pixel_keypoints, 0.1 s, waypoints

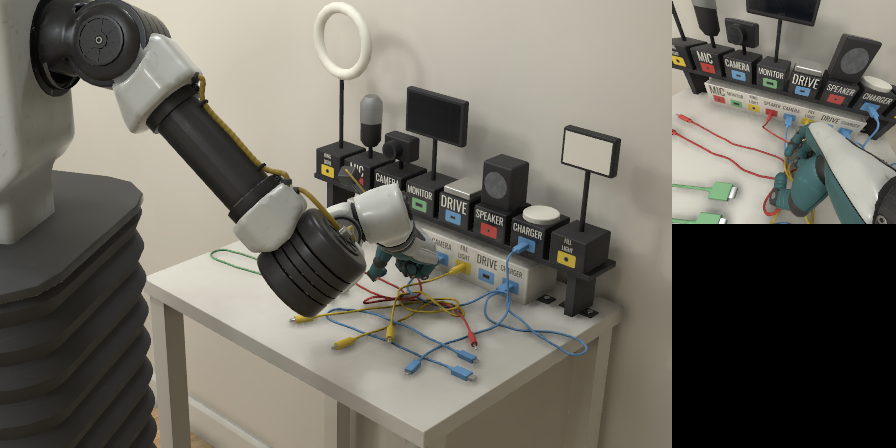R 87 79 1699, -28 68 68, 78 -26 58, 14, tips 17 26 107, 18 67 108, 7 44 74, -10 40 66, -21 39 60. Base. Camera 809, 1 -91 -41

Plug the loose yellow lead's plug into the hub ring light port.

R583498498546584491560571496t500500500i500500500m500500500r500500500l500500500 B500499500
